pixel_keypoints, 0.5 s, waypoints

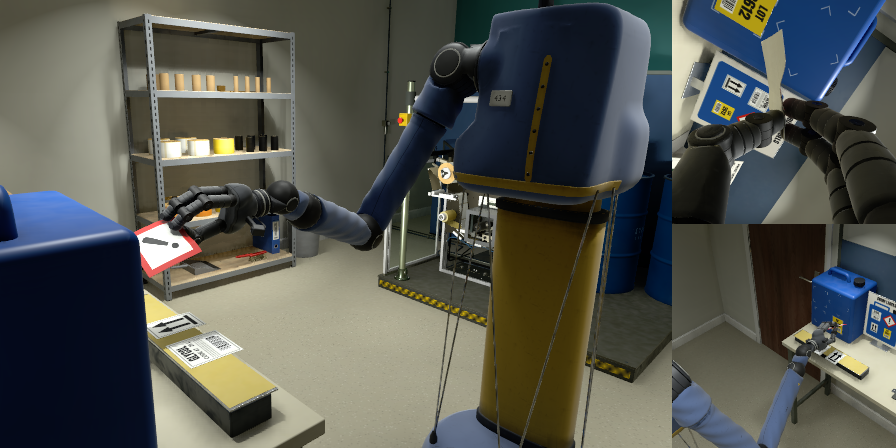R -298 -2 905, -67 22 -71, 31 -79 -53, 0, tips 0 -10 175, 15 7 177, -15 7 177. Base. Camera 482, 1 -97 -25

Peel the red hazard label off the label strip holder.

R391484403334487373339475374t500519490i500486494m500484493 B500500500
